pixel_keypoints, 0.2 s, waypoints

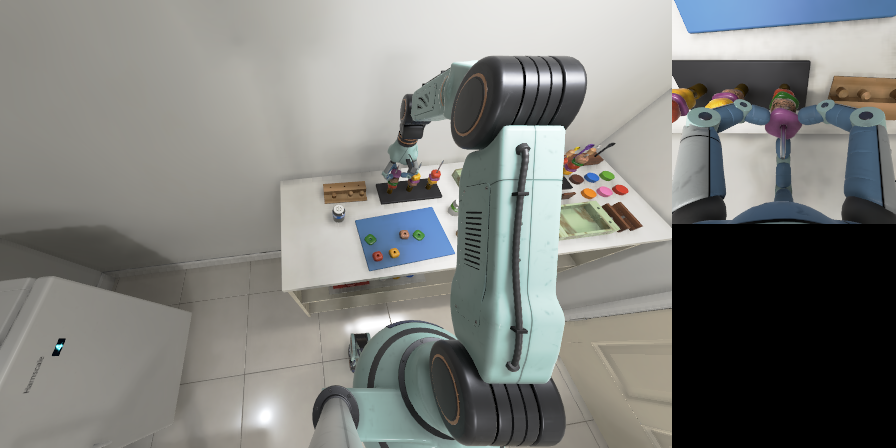R 215 -179 808, 0 48 87, -93 -33 19, 34, tips 0 -25 132, 22 12 132, -22 12 132. Base. Camera 731, 0 -49 -87

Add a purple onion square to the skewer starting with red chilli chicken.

R566390512562430512552426509t500502499i497499499m504498499
